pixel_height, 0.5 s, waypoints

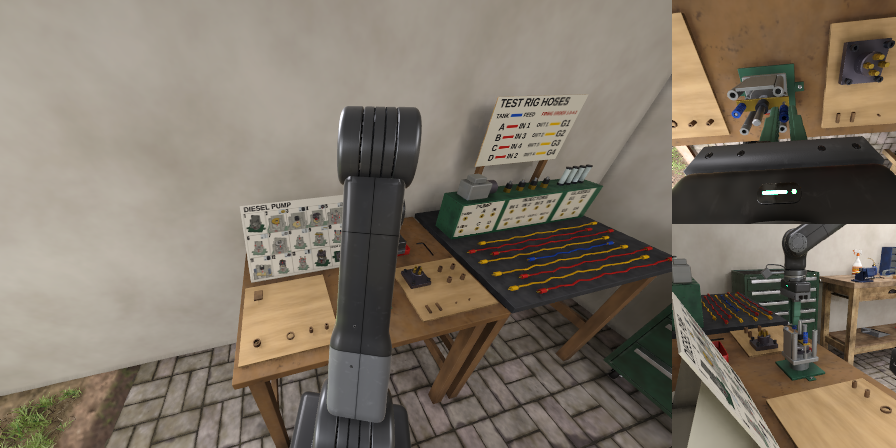R 157 553 571, 0 100 0, 97 0 25, 13. Base. Camera 700, 0 55 84, 100 0 0

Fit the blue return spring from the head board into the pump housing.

R381272126500500500487 B500500500
